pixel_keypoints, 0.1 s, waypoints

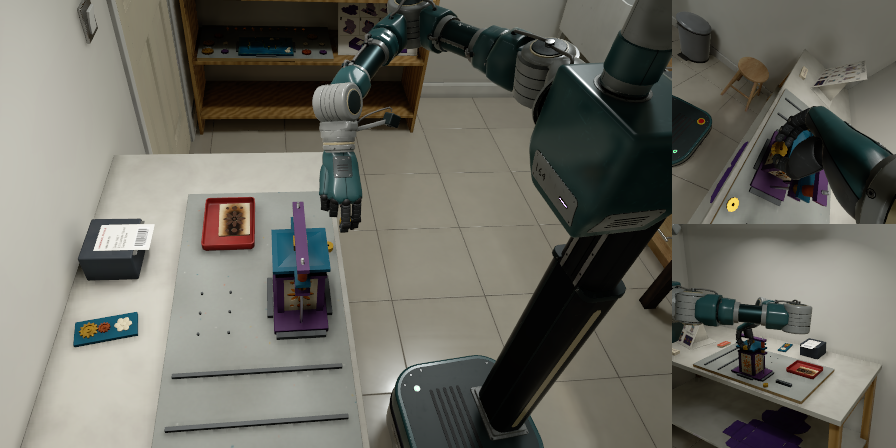R 20 -11 1000, -5 69 72, 12 72 -68, 18, tips 14 30 124, 24 63 125, 6 63 125, -10 43 56, -22 42 51. Base. Camera 916, 6 -70 -71

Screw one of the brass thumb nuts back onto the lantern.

R513423482506487477510500488t502517495i499492497m500493497r500499500l501499501 B500500500
